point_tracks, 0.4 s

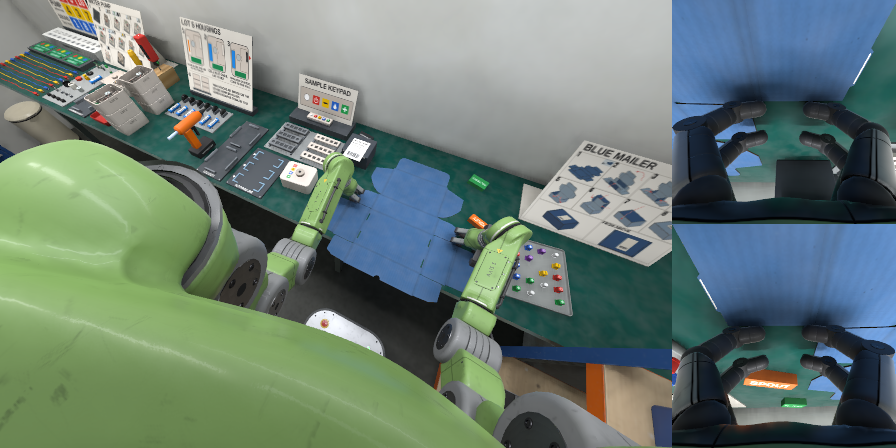R 476 72 813, 16 17 97, -88 -41 22, 36, tips 18 -26 131, 18 26 131, -18 26 131, -18 -26 131. L 47 -125 918, 16 17 97, -88 -41 22, 36, tips 18 26 131, 18 -26 131, -18 -26 131, -18 26 131. Base. Camera 760, 0 -47 -88
0: (482.0, 239.6, 0.697)
1: (474.0, 246.3, 0.807)
2: (458.5, 239.7, 0.819)
3: (0.018, -0.026, 0.131)
4: (0.018, 0.026, 0.131)
5: (-0.018, 0.026, 0.131)
6: (-0.018, -0.026, 0.131)
10: (342.8, 182.3, 0.801)
11: (340.4, 189.9, 0.924)
12: (352.6, 195.1, 0.912)
13: (0.018, 0.026, 0.131)
14: (0.018, -0.026, 0.131)
15: (-0.018, -0.026, 0.131)
16: (-0.018, 0.026, 0.131)
base: (0.000, 0.000, 0.000)

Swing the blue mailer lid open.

0: (483.2, 238.6, 0.692)
1: (474.9, 245.4, 0.802)
2: (459.0, 238.7, 0.814)
3: (0.018, -0.027, 0.131)
4: (0.018, 0.027, 0.131)
5: (-0.018, 0.027, 0.131)
6: (-0.018, -0.027, 0.131)
10: (343.1, 180.7, 0.796)
11: (340.6, 188.6, 0.919)
12: (352.9, 193.8, 0.907)
